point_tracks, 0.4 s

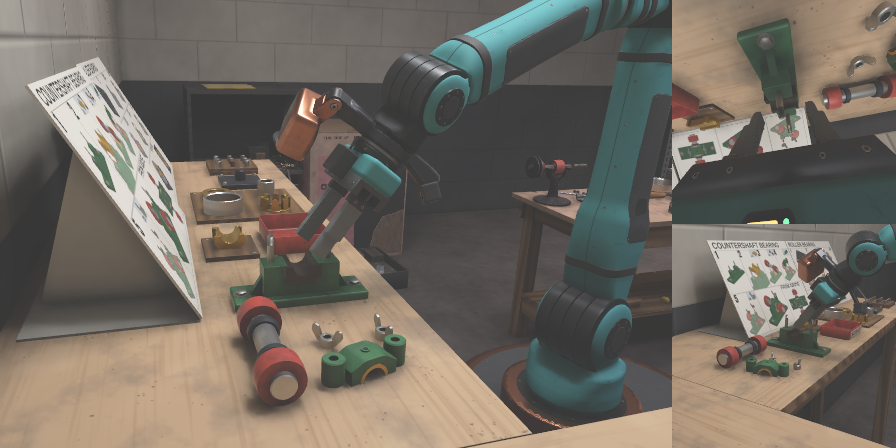R -27 17 705, -60 79 6, 30 29 -91, 58. Camera 310, 3 -95 -30
0: (371.8, 160.0, 0.698)
1: (305.5, 227.5, 0.740)
2: (322.1, 247.4, 0.669)

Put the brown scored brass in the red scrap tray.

0: (361.6, 183.6, 0.704)
1: (296.5, 249.1, 0.747)
2: (311.9, 271.3, 0.676)
